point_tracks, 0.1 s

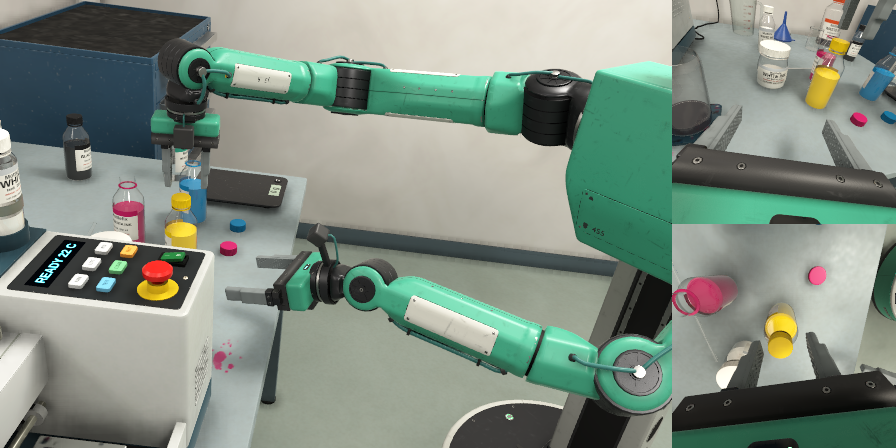R -268 -79 1103, -11 88 47, 99 5 13, 52. L -141 87 1004, -93 -2 36, 34 -41 85, 97. Camera 650, 11 -88 -46
0: (185.3, 114.9, 1.046)
1: (165.0, 177.8, 1.098)
2: (205.8, 180.3, 1.107)
10: (316.1, 280.0, 0.961)
11: (264.2, 259.6, 1.054)
12: (231.3, 294.2, 0.955)

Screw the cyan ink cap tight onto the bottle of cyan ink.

0: (194.7, 110.9, 1.068)
1: (175.4, 176.6, 1.106)
2: (212.9, 171.6, 1.143)
10: (315.9, 280.1, 0.961)
11: (264.1, 259.5, 1.054)
12: (231.0, 294.2, 0.955)
